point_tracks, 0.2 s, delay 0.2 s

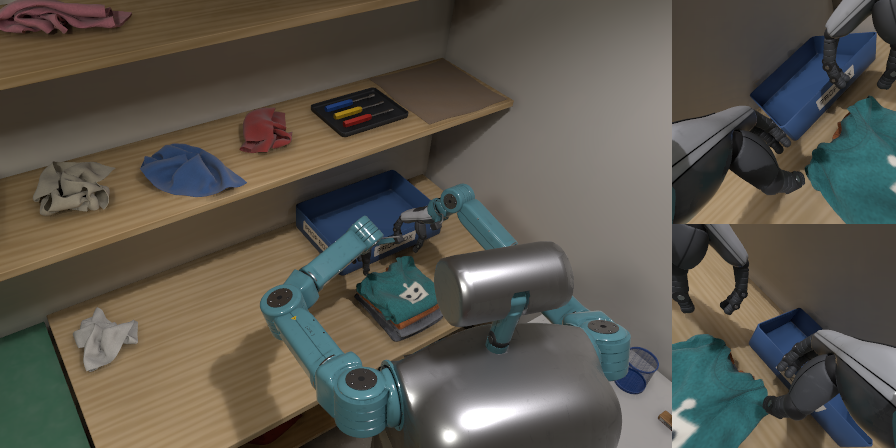R 202 55 1709, -12 83 54, -75 -44 50, 40, tips 15 19 124, 21 74 125, 4 74 125. L 69 109 1639, 12 76 64, 36 56 -75, 40, tips 15 -19 124, 21 -74 125, 4 -74 126. Base. Camera 1311, 4 -76 -65
0: (414.8, 206.6, 1.644)
1: (415.2, 247.5, 1.694)
2: (398.0, 237.8, 1.724)
3: (0.015, 0.019, 0.124)
4: (0.021, 0.074, 0.125)
5: (0.004, 0.074, 0.125)
10: (355.9, 229.9, 1.562)
11: (364.8, 270.3, 1.616)
12: (356.2, 256.7, 1.661)
13: (0.015, -0.019, 0.124)
14: (0.021, -0.074, 0.125)
15: (0.004, -0.074, 0.126)
base: (0.000, 0.000, 0.000)

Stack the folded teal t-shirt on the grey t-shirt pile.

0: (422.0, 203.8, 1.629)
1: (421.9, 245.0, 1.680)
2: (404.5, 235.1, 1.710)
4: (0.021, 0.074, 0.126)
10: (355.1, 228.7, 1.541)
11: (364.1, 269.8, 1.595)
12: (355.4, 256.0, 1.640)
13: (0.015, -0.019, 0.125)
